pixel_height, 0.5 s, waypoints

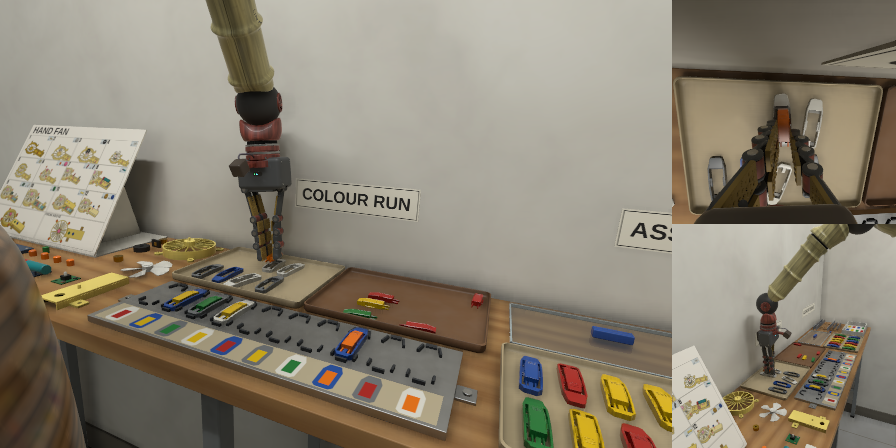R -120 221 724, 9 100 -3, 94 -9 -32, 13. Base. Camera 267, 1 22 98, 100 -4 0

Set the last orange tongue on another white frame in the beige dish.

R270251039500500500495 B500500500
